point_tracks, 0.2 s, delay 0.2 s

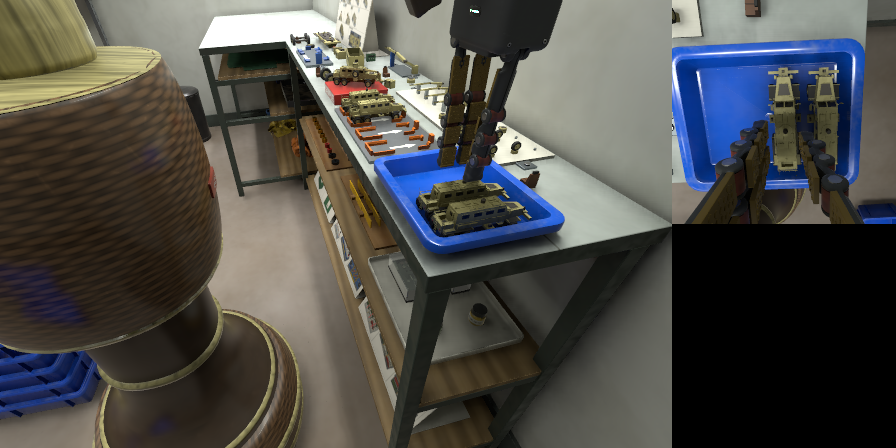R 157 -81 396, 4 77 63, 22 61 -76, 29. Base. Camera 1052, -4 -78 -62
0: (491.4, 44.6, 0.320)
1: (455.0, 146.9, 0.414)
2: (476.3, 165.5, 0.377)
base: (0.000, 0.000, 0.000)

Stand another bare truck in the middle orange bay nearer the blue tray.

0: (490.8, 46.8, 0.319)
1: (455.4, 149.3, 0.413)
2: (477.1, 167.7, 0.375)
